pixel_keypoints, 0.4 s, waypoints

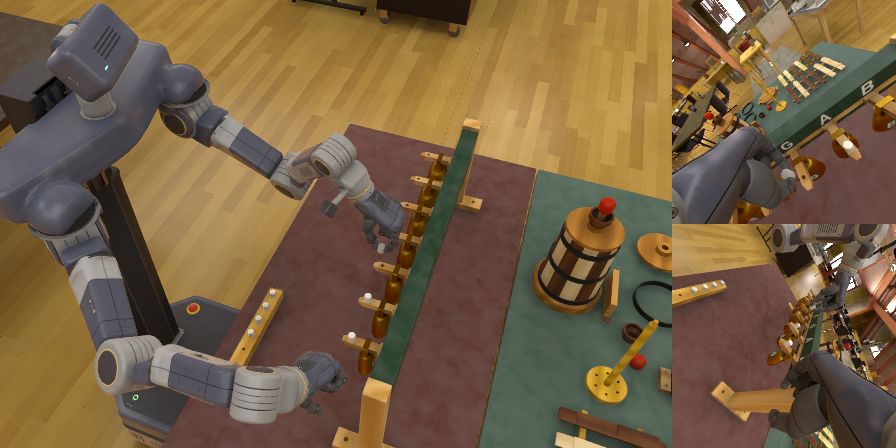R -23 304 1003, 31 71 63, 33 -71 63, 18, tips 15 24 125, 15 70 125, 6 43 74, -10 40 66, -22 39 60. L 96 47 1212, 0 66 75, -94 -27 23, 2, tips 15 -35 124, 16 -60 125, 7 -45 64, -10 -42 57, -22 -41 52. Base. Camera 1256, 0 -66 -75

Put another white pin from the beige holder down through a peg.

R462698500482770500490741500t501499500i500500500m500501500r500500499l500500499 L549475500542530500549533501t500493498i501508497r500500500l501501500 B500500500
